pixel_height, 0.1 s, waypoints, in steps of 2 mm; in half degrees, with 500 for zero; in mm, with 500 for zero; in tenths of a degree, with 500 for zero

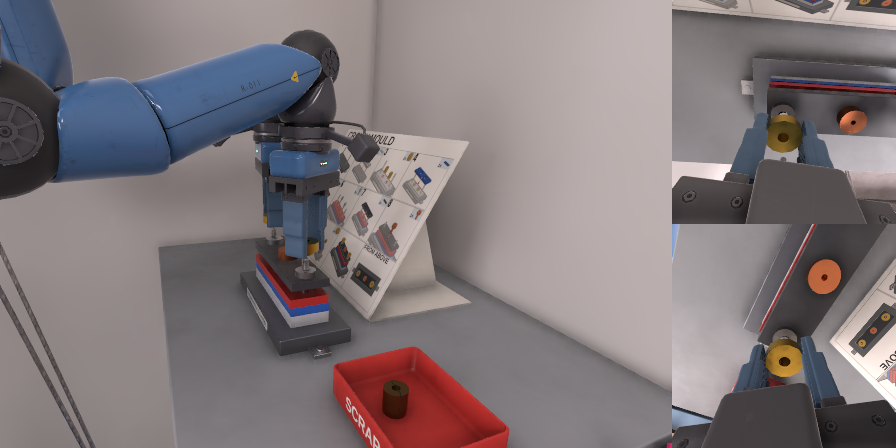R -36 167 529, 0 100 0, 46 0 89, 35. L -98 167 671, 0 100 0, 29 0 -96, 33. Base. Camera 1159, 1 26 97, 100 -3 0

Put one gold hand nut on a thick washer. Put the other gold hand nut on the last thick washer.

R304249491500501500487 L273221491500501500489 B500500500
